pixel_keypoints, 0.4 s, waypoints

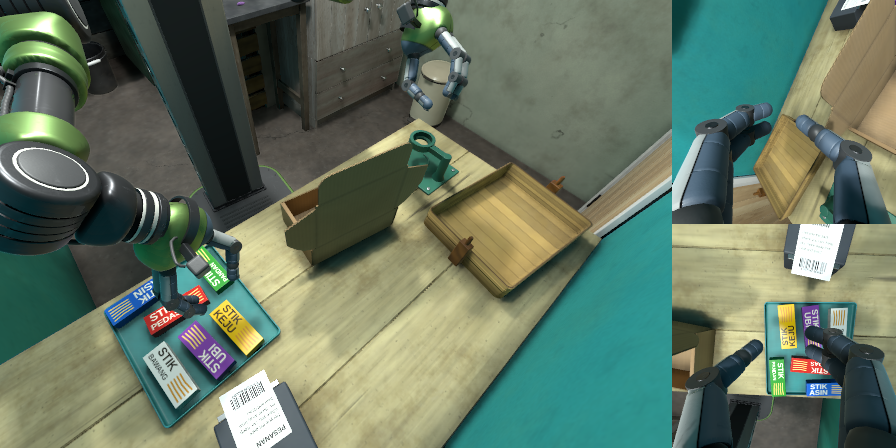R -181 93 457, 14 70 70, -66 59 -46, 46, tips 0 -32 146, 12 31 147, -12 31 147. L 174 -219 527, 17 98 -7, -68 17 71, 26, tips 0 22 146, 12 -21 146, -12 -21 146. Base. Camera 1413, 5 -57 -82

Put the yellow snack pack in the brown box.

R365575730411612688378655695t500500500i500500500m500500500 L573293647574385648596371650t500500500i500500500m500500500 B500500500
